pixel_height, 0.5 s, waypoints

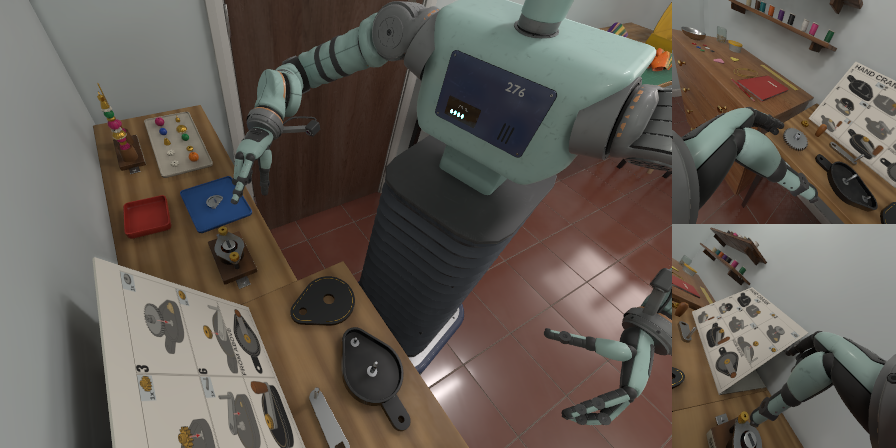R -117 414 416, -8 84 -54, -34 -54 -77, 60, tips 13 -11 103, 13 87 104, 5 37 62. L 341 447 142, -88 45 12, 4 -19 98, 81, tips 13 10 103, 18 -89 104, 3 -89 105. Base. Camera 601, 6 76 65, 100 -8 0

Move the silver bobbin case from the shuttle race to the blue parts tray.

R224185161520534504501t500500500i500502500m500500500 L561371154 B500500500
